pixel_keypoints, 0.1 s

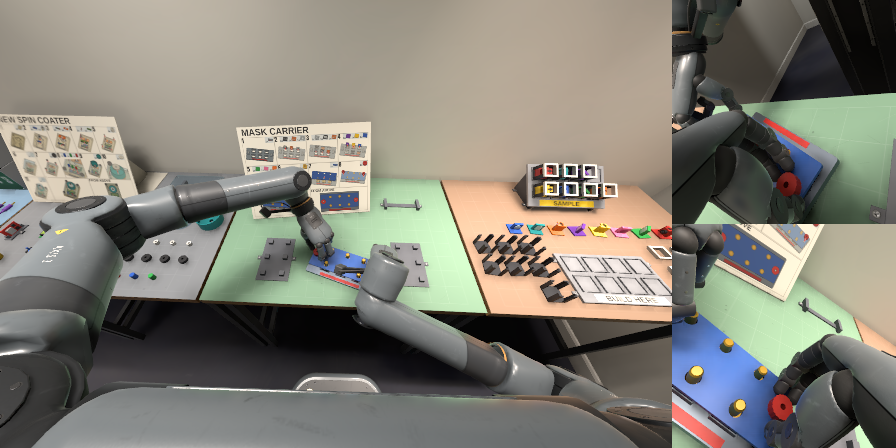R 107 132 630, 0 62 78, 31 -74 59, 27, tips 17 26 123, 26 70 125, 6 70 125, -13 41 58. L -57 80 672, 0 62 79, -72 -55 43, 25, tips 18 -27 123, 26 -69 124, 6 -69 124, -13 -40 59. Base. Camera 619, 0 -62 -78

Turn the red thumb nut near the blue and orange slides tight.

R543534501535581496538556504t500497500i500502500m500502500r500500502 L477502501474530504486546498t499505500i500498500m500497500r500500505 B500500500
